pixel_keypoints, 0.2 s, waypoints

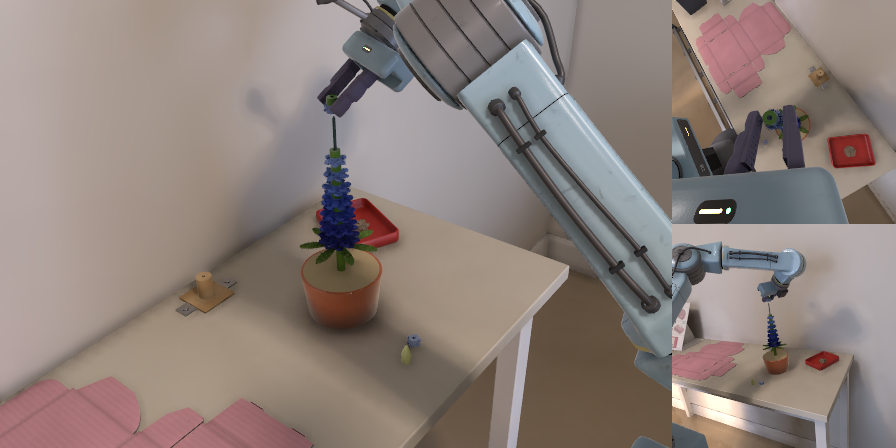R -7 -158 896, -67 74 8, -44 -47 77, 25. Camera 665, -4 -85 -53

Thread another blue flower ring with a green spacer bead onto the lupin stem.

R558207503500325506487308501
